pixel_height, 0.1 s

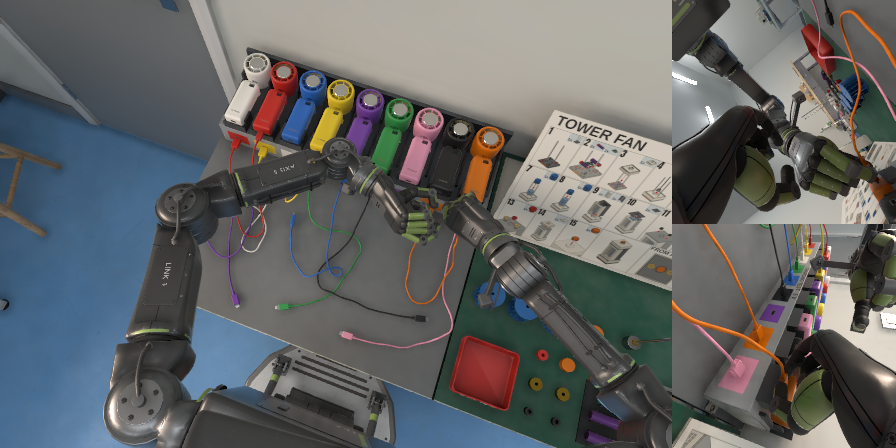R 281 854 325, 33 61 72, -91 1 41, 2, tips 20 34 106, 18 57 109, 7 45 62, -10 43 56, -22 42 51. L 203 773 275, 100 3 0, 0 0 100, 15, tips 17 -26 106, 17 -68 108, 7 -44 74, -10 -41 66, -21 -39 60. Base. Camera 951, 1 95 32, 100 -1 0

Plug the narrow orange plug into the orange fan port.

R469203096500501499498t501524484i506477482m500500500r500500500l500500500 L441214178500500500501t500500500m500500500r500500500l500500500 B500500500
